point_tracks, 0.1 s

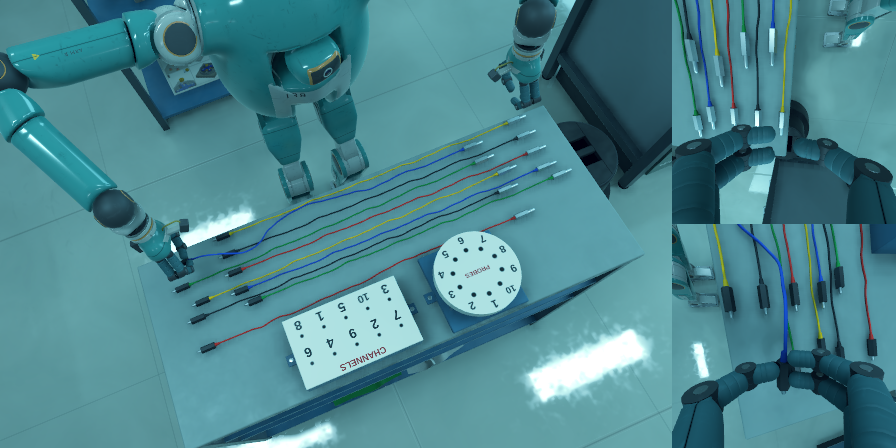R -331 86 1132, 34 49 80, 27 77 -58, 7, tips 0 -13 129, 12 12 131, -12 11 131. L 412 -296 1178, 14 41 90, -38 -82 43, 17, tips 0 18 130, 12 -16 130, -12 -16 130. Base. Camera 1121, -7 -37 -93
0: (151.9, 236.5, 1.036)
1: (185.3, 256.7, 1.140)
2: (186.5, 266.7, 1.124)
3: (0.000, -0.013, 0.129)
4: (0.012, 0.012, 0.131)
5: (-0.012, 0.011, 0.131)
10: (523.1, 58.9, 1.070)
11: (509.1, 89.3, 1.186)
12: (517.5, 100.7, 1.170)
13: (0.000, 0.018, 0.130)
14: (0.012, -0.016, 0.130)
15: (-0.012, -0.016, 0.130)
base: (0.000, 0.000, 0.000)

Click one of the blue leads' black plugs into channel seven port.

0: (162.6, 242.7, 1.015)
1: (203.2, 261.6, 1.111)
2: (203.7, 269.2, 1.100)
3: (0.000, -0.008, 0.126)
4: (0.012, 0.006, 0.128)
5: (-0.012, 0.007, 0.129)
10: (523.1, 59.0, 1.070)
11: (509.1, 89.4, 1.186)
12: (517.4, 100.8, 1.171)
13: (0.000, 0.017, 0.130)
